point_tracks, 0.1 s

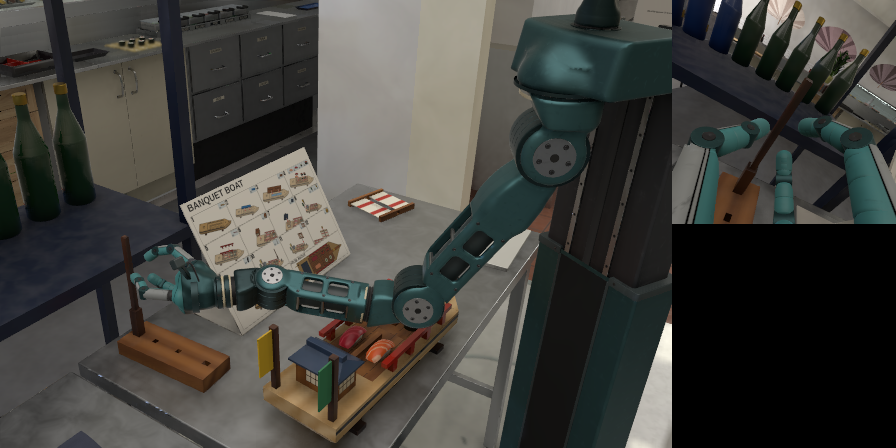R -353 90 1189, -88 -23 41, 47 -40 79, 36, tips 0 -26 152, 23 13 153, -22 13 152. Base. Camera 831, 2 -89 -46
0: (197.8, 288.1, 1.139)
1: (136.7, 277.7, 1.167)
2: (157.5, 264.1, 1.211)
3: (0.000, -0.026, 0.152)
4: (0.023, 0.013, 0.153)
5: (-0.022, 0.013, 0.152)
base: (0.000, 0.000, 0.000)

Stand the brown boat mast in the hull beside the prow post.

0: (194.5, 286.9, 1.143)
1: (133.6, 276.6, 1.170)
2: (154.7, 263.1, 1.214)
3: (0.000, -0.027, 0.153)
